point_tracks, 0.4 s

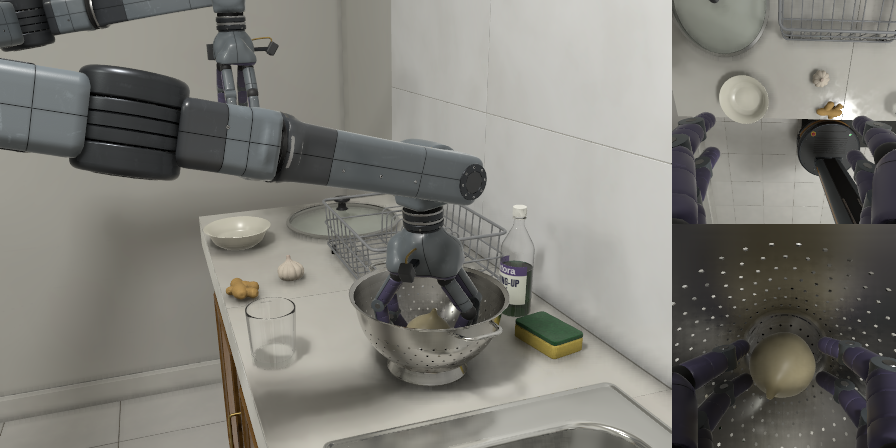R 142 170 996, 8 94 34, -91 -6 40, 76, tips 22 -47 176, 22 48 176, -22 48 176, -22 -47 175. L -204 -221 1352, 4 95 32, 28 29 -91, 151, tips 22 88 176, 22 -88 176, -22 -88 176, -22 88 176. Camera 535, -3 -95 -32
0: (423.9, 261.6, 0.955)
1: (457.2, 336.7, 0.976)
2: (397.1, 328.5, 1.015)
3: (0.022, -0.047, 0.176)
4: (0.022, 0.048, 0.176)
5: (-0.022, 0.048, 0.176)
6: (-0.022, -0.047, 0.175)
10: (233.1, 59.3, 1.314)
11: (244.2, 124.1, 1.273)
12: (232.5, 112.4, 1.430)
13: (0.022, 0.088, 0.176)
14: (0.022, -0.088, 0.176)
15: (-0.022, -0.088, 0.176)
16: (-0.022, 0.088, 0.176)

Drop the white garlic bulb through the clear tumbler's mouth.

0: (424.6, 232.2, 0.940)
1: (462.5, 309.7, 0.959)
2: (393.7, 301.5, 1.002)
3: (0.022, -0.053, 0.177)
4: (0.022, 0.054, 0.176)
5: (-0.022, 0.054, 0.176)
6: (-0.022, -0.053, 0.176)
10: (241.2, 79.2, 1.311)
11: (254.6, 143.4, 1.284)
12: (238.1, 131.8, 1.414)
13: (0.022, 0.073, 0.176)
14: (0.022, -0.071, 0.176)
15: (-0.022, -0.071, 0.176)
16: (-0.022, 0.071, 0.176)
